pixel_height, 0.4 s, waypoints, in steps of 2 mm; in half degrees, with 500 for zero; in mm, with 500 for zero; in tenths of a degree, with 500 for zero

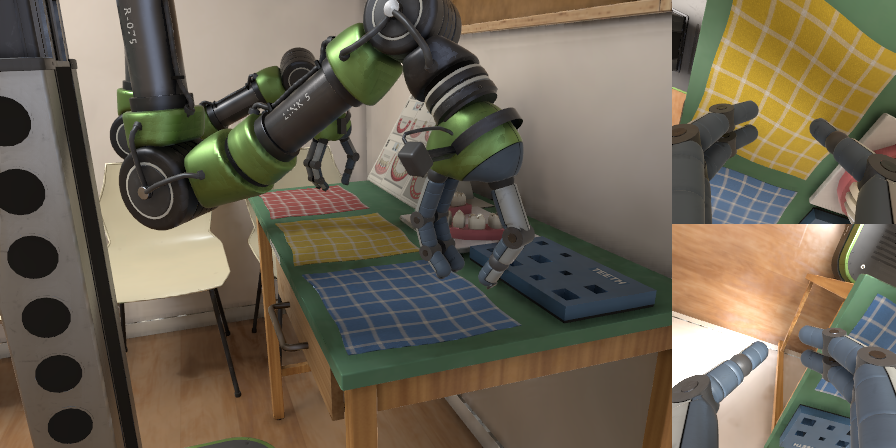R 121 194 471, 0 100 0, -67 0 75, 27, tips 0 -22 145, 12 21 146, -12 22 146. L -14 244 1088, 0 100 0, 80 0 60, 44, tips 0 31 145, 12 -30 146, -12 -30 147. Base. Camera 1147, -1 30 95, 100 4 0

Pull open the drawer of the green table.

R467264476500500500499t500500500m500500500 L333179451500500500499t500500500i500500500m500500500 B385485500
